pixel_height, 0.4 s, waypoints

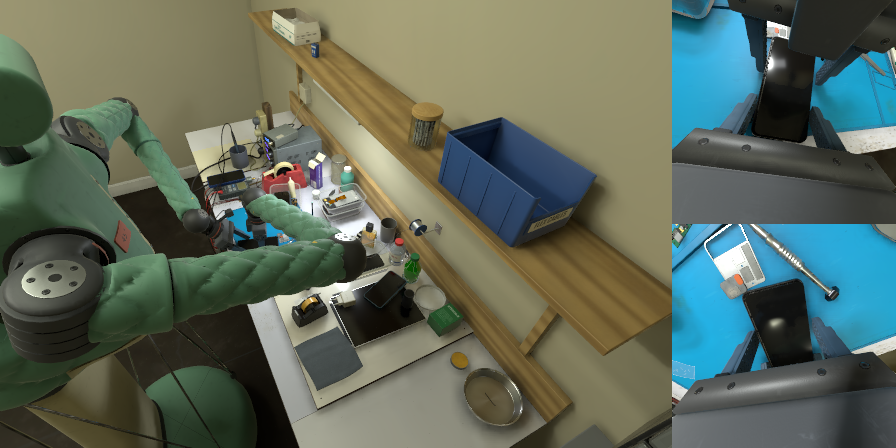R -271 1031 963, 0 100 0, 16 0 -99, 75. L -331 1035 955, 70 71 12, 16 0 -99, 73. Camera 1043, 0 70 72, 100 -1 0

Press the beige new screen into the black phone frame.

R261239019500500500475 L246244007500500500490
